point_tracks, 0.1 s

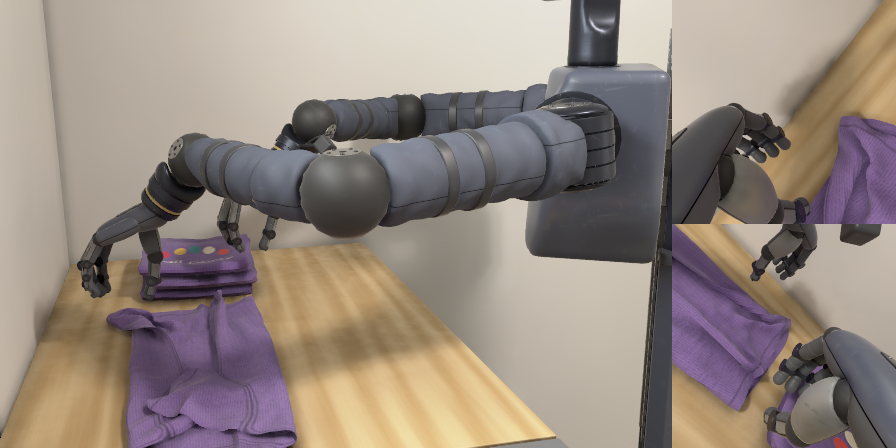R -136 30 1255, -5 97 22, -92 4 -38, 23, tips 15 27 124, 21 66 125, 4 66 125, -13 66 121, -28 68 109. L -301 91 1114, -6 98 21, 99 9 -14, 52, tips 15 -13 124, 21 -80 125, 4 -80 125, -13 -81 122, -27 -83 109. Base. Camera 1226, -2 -97 -23
0: (252.9, 168.4, 1.228)
1: (263.6, 241.2, 1.263)
2: (237.6, 242.4, 1.247)
3: (0.015, 0.027, 0.124)
4: (0.021, 0.066, 0.125)
5: (0.004, 0.066, 0.125)
6: (-0.013, 0.066, 0.121)
7: (-0.028, 0.068, 0.109)
10: (125.6, 204.7, 1.088)
11: (149.3, 289.1, 1.109)
12: (101.8, 284.1, 1.118)
13: (0.015, -0.013, 0.124)
14: (0.021, -0.080, 0.125)
15: (0.004, -0.080, 0.125)
16: (-0.013, -0.081, 0.122)
17: (-0.027, -0.083, 0.109)
base: (0.000, 0.000, 0.000)

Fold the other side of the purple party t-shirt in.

0: (253.0, 168.5, 1.229)
1: (263.6, 241.3, 1.263)
2: (237.8, 242.5, 1.247)
3: (0.016, 0.027, 0.125)
6: (-0.013, 0.067, 0.122)
10: (118.4, 202.2, 1.118)
11: (139.9, 285.1, 1.137)
12: (94.4, 278.8, 1.149)
13: (0.015, -0.014, 0.124)
17: (-0.027, -0.084, 0.109)
